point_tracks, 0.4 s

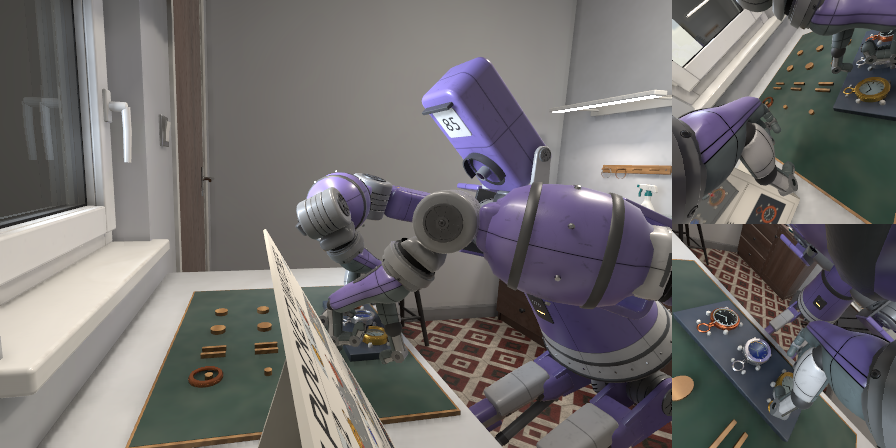R 57 168 724, -3 99 15, 86 -5 50, 34, tips 15 13 110, 16 81 110, 7 43 73, -10 40 66. L 33 177 519, -2 99 15, 91 8 -41, 34, tips 15 -13 110, 15 -80 111, 6 -43 74, -10 -41 66. Base. Camera 1114, 3 -99 -15
0: (368.7, 250.2, 0.706)
1: (353.7, 315.7, 0.711)
2: (377.5, 310.9, 0.738)
3: (0.015, 0.013, 0.110)
4: (0.016, 0.081, 0.110)
5: (0.007, 0.043, 0.073)
6: (-0.010, 0.040, 0.066)
10: (362.5, 268.7, 0.501)
11: (378.7, 360.8, 0.508)
12: (341.0, 351.8, 0.530)
13: (0.015, -0.013, 0.110)
14: (0.015, -0.080, 0.111)
15: (0.006, -0.043, 0.074)
16: (-0.010, -0.041, 0.066)
base: (0.000, 0.000, 0.000)

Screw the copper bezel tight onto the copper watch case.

0: (342.6, 231.0, 0.798)
1: (327.9, 287.2, 0.815)
2: (353.5, 287.3, 0.819)
5: (0.007, 0.043, 0.074)
10: (288.8, 264.6, 0.544)
11: (305.9, 348.1, 0.556)
12: (271.1, 342.8, 0.569)
